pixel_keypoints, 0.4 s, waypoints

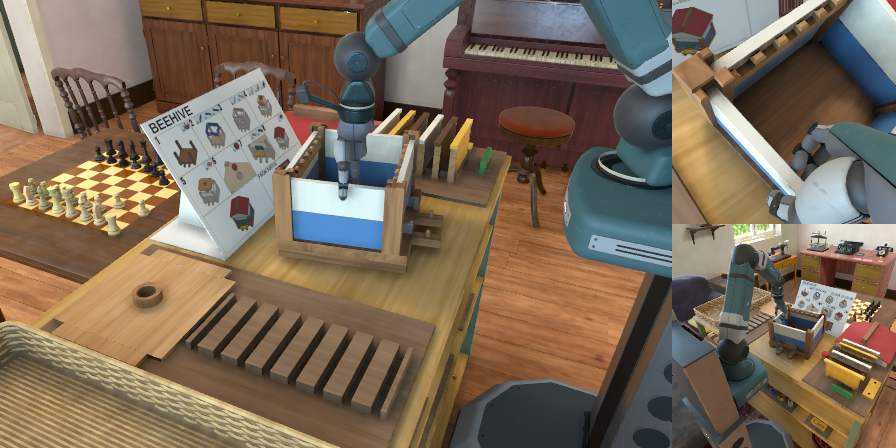R 15 -53 926, -9 99 -8, 13 10 99, 12, tips 18 51 120, 23 77 94, 5 80 101. Base. Camera 611, 0 -85 -53

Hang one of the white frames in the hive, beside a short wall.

R514347494506444497508448491t500503499i500499500m500500500 B500500500
